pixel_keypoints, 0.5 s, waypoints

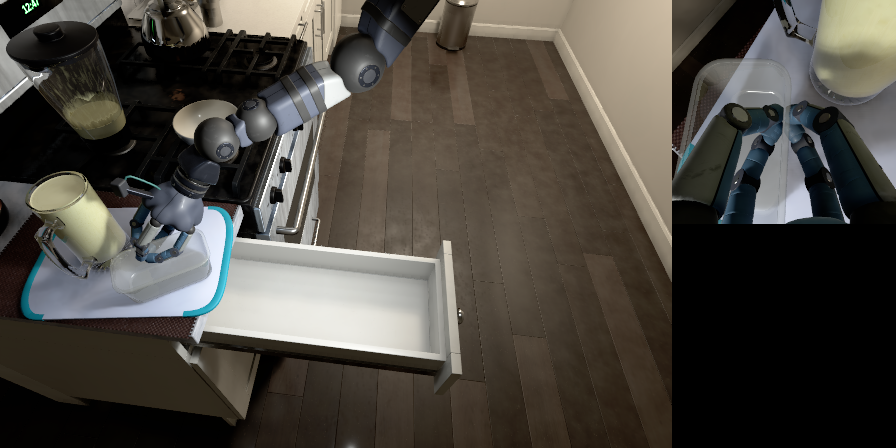R -345 51 681, -60 75 28, 9 -28 96, 2, tips 0 -10 146, 8 1 147, 0 8 146, -10 0 145. Base. Camera 774, 2 -62 -79

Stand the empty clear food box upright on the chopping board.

R342467503309545507314539499t503514493i478499485m502471478r511509493 B500500500
